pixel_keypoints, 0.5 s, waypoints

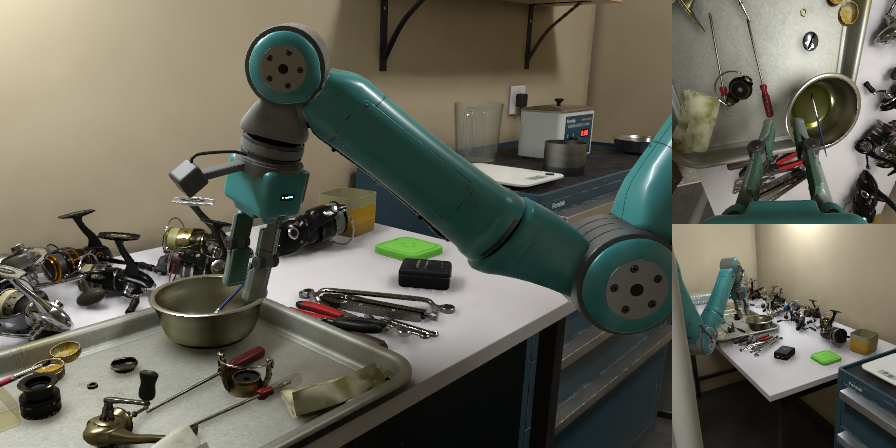R -98 59 689, -23 91 34, -69 -40 61, 23. Camera 327, 0 -97 -25

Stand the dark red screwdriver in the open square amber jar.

R406450456406625459378600457
